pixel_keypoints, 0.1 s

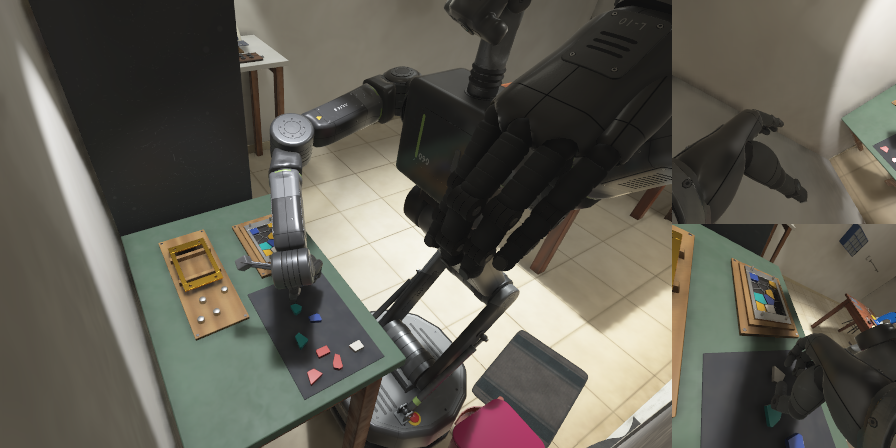R -93 152 953, -6 73 68, 12 -67 73, 13, tips 17 27 106, 17 67 107, 6 43 74, -10 40 66, -21 39 60. L 122 -8 295, -6 76 65, 85 -30 43, 96, tips 15 12 123, 21 -106 124, 4 -106 125, -13 -107 122, -28 -104 102. Base. Camera 756, 6 -76 -65

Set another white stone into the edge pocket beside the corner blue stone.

R460547506459605508461591502t500499500i500500500m500500500r500500499l500500500 L738225500 B500500500
